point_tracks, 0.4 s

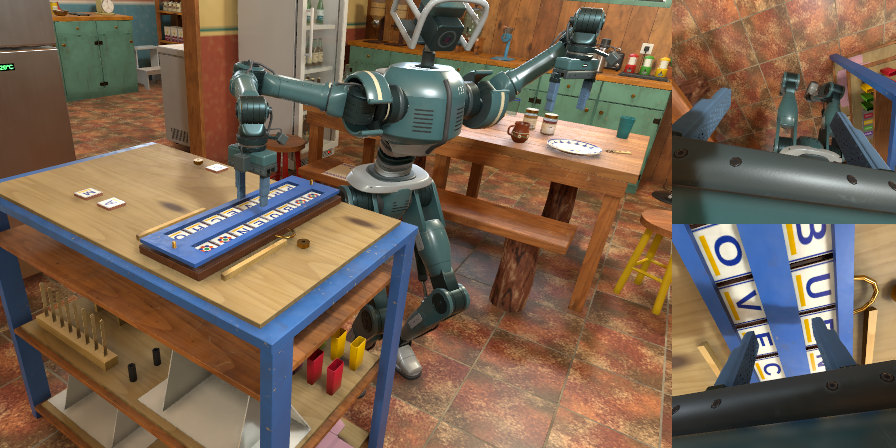R -199 -64 1179, -7 90 43, 83 29 -47, 60. L 609 -313 1311, -7 90 43, -89 14 -43, 110. Base. Camera 557, 7 -90 -43
0: (251.3, 147.7, 1.127)
1: (238.9, 191.9, 1.198)
2: (264.2, 200.8, 1.161)
10: (577.4, 57.5, 1.259)
11: (547.4, 105.7, 1.283)
12: (581.3, 103.9, 1.339)
base: (0.000, 0.000, 0.000)

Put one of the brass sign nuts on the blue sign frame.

0: (251.2, 144.4, 1.124)
1: (238.9, 188.8, 1.195)
2: (264.2, 197.7, 1.157)
